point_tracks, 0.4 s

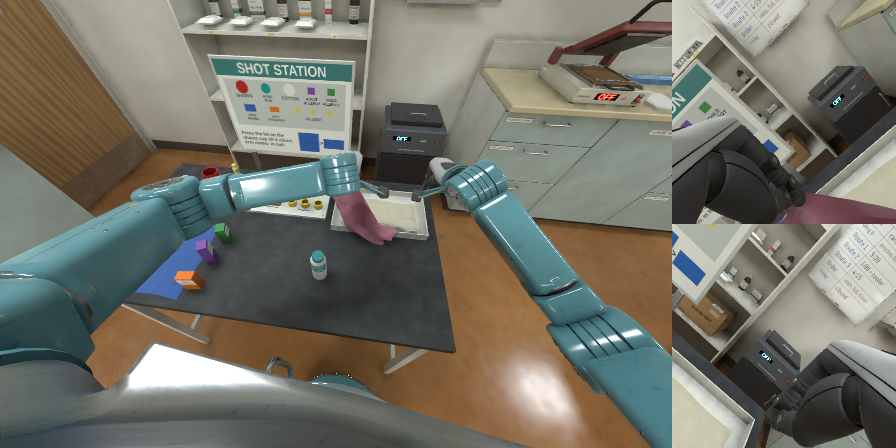R 246 -95 601, 5 35 94, 13 -93 34, 0, tips 11 47 122, 20 46 124, 4 54 125. L 45 -116 619, 5 35 94, -12 93 -34, 0, tips 11 -49 120, 20 -39 121, 4 -58 124. Base. Camera 609, 0 -63 -78
0: (445.2, 160.4, 0.489)
1: (426.7, 191.1, 0.598)
2: (426.7, 184.6, 0.605)
3: (0.011, 0.047, 0.122)
4: (0.020, 0.046, 0.124)
5: (0.004, 0.054, 0.125)
10: (352.3, 152.9, 0.506)
11: (350.8, 184.0, 0.615)
12: (351.6, 177.7, 0.622)
13: (0.011, -0.049, 0.120)
14: (0.020, -0.039, 0.121)
15: (0.004, -0.058, 0.124)
base: (0.000, 0.000, 0.000)

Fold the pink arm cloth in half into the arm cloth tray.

0: (445.3, 160.4, 0.489)
1: (426.8, 191.1, 0.598)
2: (426.7, 184.6, 0.605)
3: (0.014, 0.045, 0.123)
4: (0.023, 0.049, 0.125)
5: (0.004, 0.053, 0.125)
13: (0.019, -0.069, 0.109)
14: (0.018, -0.025, 0.113)
15: (0.005, -0.050, 0.121)
